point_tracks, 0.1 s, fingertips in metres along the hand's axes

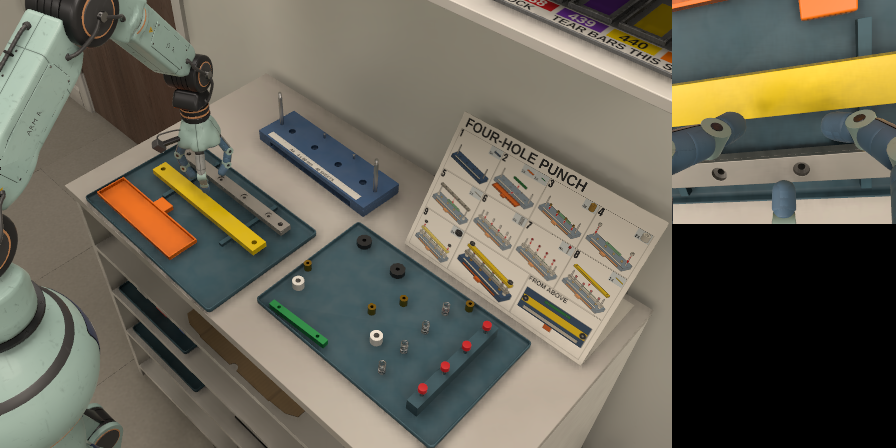R -281 -103 1561, 2 77 64, -10 -64 77, 58, tips 0 -37 146, 32 18 146, -32 19 146. Base. Camera 1125, 0 -69 -73
0: (197.0, 128.0, 1.484)
1: (204.4, 186.1, 1.531)
2: (205.8, 164.9, 1.591)
3 thumb: (0.000, -0.037, 0.146)
4 index: (0.032, 0.018, 0.146)
5 middle: (-0.032, 0.019, 0.146)
base: (0.000, 0.000, 0.000)

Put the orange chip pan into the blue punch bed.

0: (191.8, 127.9, 1.483)
1: (203.6, 185.8, 1.529)
2: (199.3, 165.8, 1.588)
3 thumb: (0.000, -0.038, 0.146)
5 middle: (-0.032, 0.018, 0.146)
